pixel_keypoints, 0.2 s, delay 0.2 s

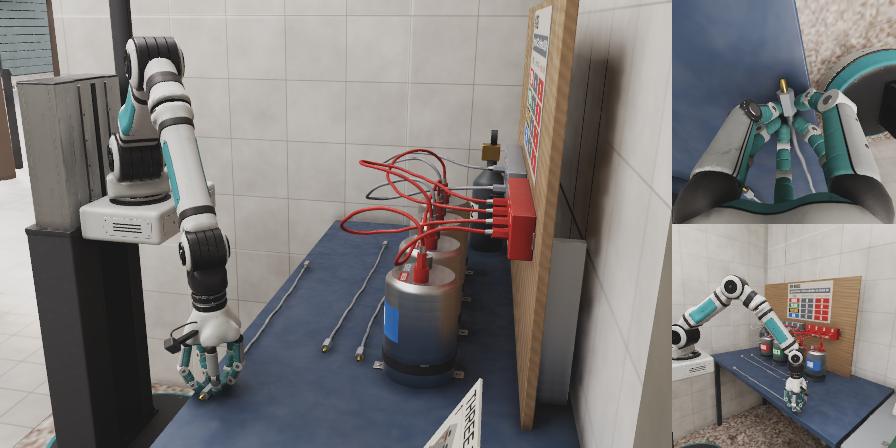R -213 285 1167, 4 96 29, -10 -28 95, 19, tips 0 -17 149, 29 -7 147, 11 15 148, -10 13 148, -11 -4 147. Base. Camera 635, 0 -96 -29

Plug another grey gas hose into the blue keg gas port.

R376645501381740508383731493t500513498i498498499m499499498r508491500l510503501 B500500500
